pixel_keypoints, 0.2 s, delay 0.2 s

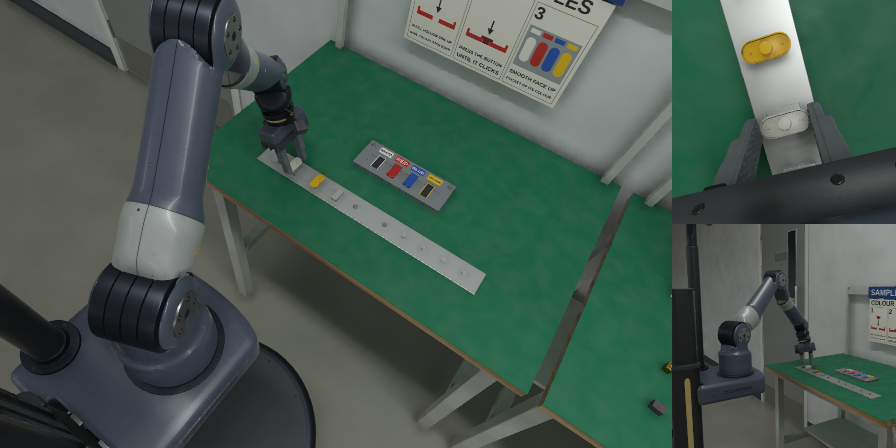R -97 -147 1064, 18 67 72, -57 67 -48, 44. Base. Camera 849, 7 -54 -84

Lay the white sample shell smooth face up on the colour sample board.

R463356482464395499449416502 B500500500
